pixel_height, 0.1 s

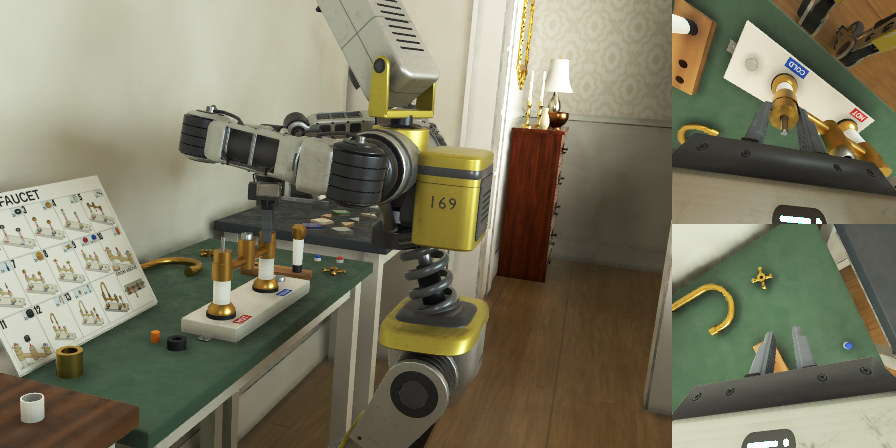R -161 319 1834, -34 91 24, 58 0 82, 24. L -129 347 1521, 0 100 0, 3 0 -100, 35. Base. Camera 502, 1 20 98, 100 -6 0

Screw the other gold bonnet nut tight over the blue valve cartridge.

R266196183 L267234155499531499465 B500500500
